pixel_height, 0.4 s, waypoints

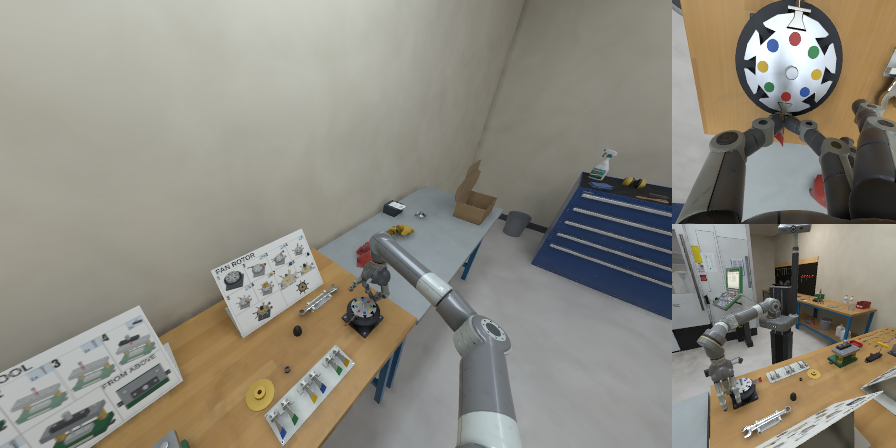R 161 787 661, -2 100 -1, -77 -1 64, 0, tips 0 -13 176, 30 97 176, 0 10 178, -30 95 176. Base. Camera 878, 0 54 84, 100 0 0

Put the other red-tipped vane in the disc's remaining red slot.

R373294091500500500507t500498500i500502499m500504500r500502499
